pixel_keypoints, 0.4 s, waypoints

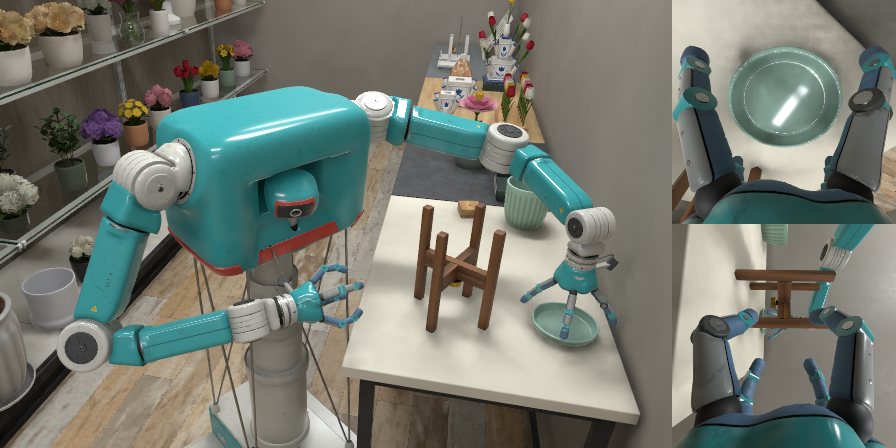R 27 135 1094, 89 -21 41, 33 -32 -89, 75, tips 0 -44 123, 44 0 123, 0 44 123, -44 0 123. L 494 190 1164, -1 88 48, 91 21 -36, 126, tips 0 88 114, 89 0 114, 0 -89 114, -89 0 114. Base. Camera 763, 1 -88 -48

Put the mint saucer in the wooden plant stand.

R458623500505605498520591502t500499499i501500500m500500500r500500500 L737577511t500500500i501500500m500500500r500500500 B500500500
